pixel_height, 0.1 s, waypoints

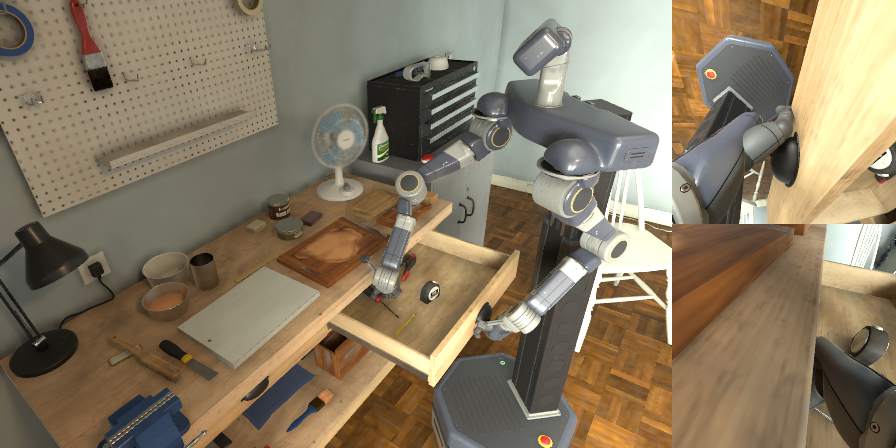R 80 1036 1232, -41 88 25, 68 10 73, 28, tips 15 21 124, 24 67 126, 7 63 125, -10 40 66, -21 39 60. L 414 1029 1097, -16 19 97, -3 -98 19, 0, tips 54 -89 73, 19 -36 107, 5 -39 105, -16 -134 108, -35 -118 92. Camera 1057, -3 51 86, 100 7 0

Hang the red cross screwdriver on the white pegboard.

R377294021501500500499t500500500i500501500m500496500r500500498l500500500 L483315027500500500500t499500499i500508498m502506497r500501500l500500500
